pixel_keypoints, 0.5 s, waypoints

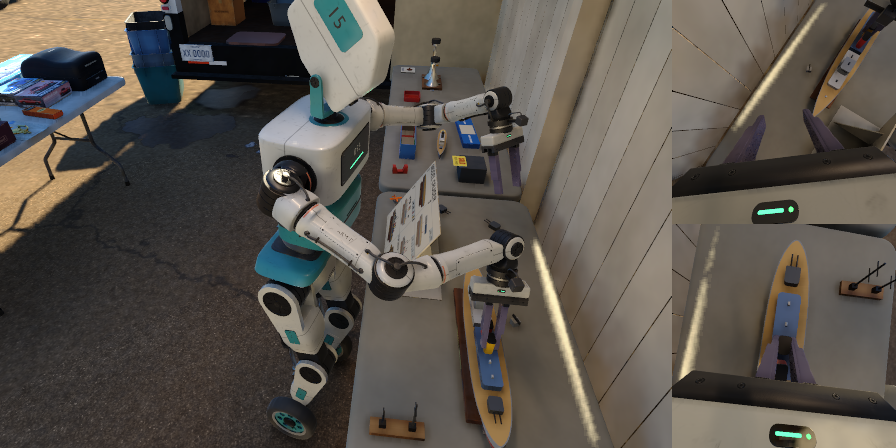R 384 296 1073, -5 96 28, -99 -8 12, 18. L 517 -114 1295, 22 94 28, -85 33 -42, 70. Base. Camera 1016, 0 -79 -61

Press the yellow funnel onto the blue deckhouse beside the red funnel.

R658616508656681509645679507 L666385500660450500680437500 B500500500
